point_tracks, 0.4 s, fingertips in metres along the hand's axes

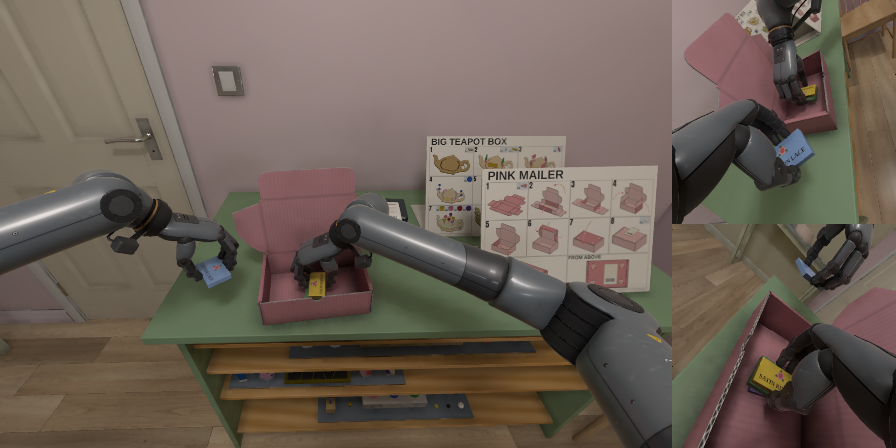R -49 133 645, -2 77 64, -100 -7 4, 38, tips 17 14 124, 25 67 125, 6 69 124, -14 66 120. L -248 89 558, 0 82 57, -81 33 -48, 42, tips 17 -17 123, 26 -76 125, 6 -75 124, -15 -72 121. Base. Camera 1320, 0 -82 -57
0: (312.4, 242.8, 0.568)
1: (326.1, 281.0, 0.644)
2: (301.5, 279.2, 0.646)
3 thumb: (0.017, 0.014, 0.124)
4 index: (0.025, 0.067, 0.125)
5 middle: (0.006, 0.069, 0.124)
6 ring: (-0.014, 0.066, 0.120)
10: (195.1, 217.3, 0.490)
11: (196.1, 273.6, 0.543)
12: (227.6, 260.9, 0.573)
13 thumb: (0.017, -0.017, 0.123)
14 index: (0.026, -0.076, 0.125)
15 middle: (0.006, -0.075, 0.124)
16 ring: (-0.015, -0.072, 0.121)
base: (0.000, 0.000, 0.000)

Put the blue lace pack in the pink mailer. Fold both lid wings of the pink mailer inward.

0: (312.3, 242.7, 0.568)
1: (331.9, 281.4, 0.643)
2: (295.7, 278.7, 0.647)
3 thumb: (0.017, 0.005, 0.124)
4 index: (0.027, 0.086, 0.125)
5 middle: (0.006, 0.085, 0.125)
6 ring: (-0.016, 0.086, 0.120)
10: (195.1, 217.3, 0.490)
11: (200.0, 272.0, 0.547)
12: (224.0, 262.3, 0.570)
13 thumb: (0.018, -0.027, 0.121)
14 index: (0.026, -0.070, 0.124)
15 middle: (0.006, -0.071, 0.124)
16 ring: (-0.015, -0.071, 0.121)
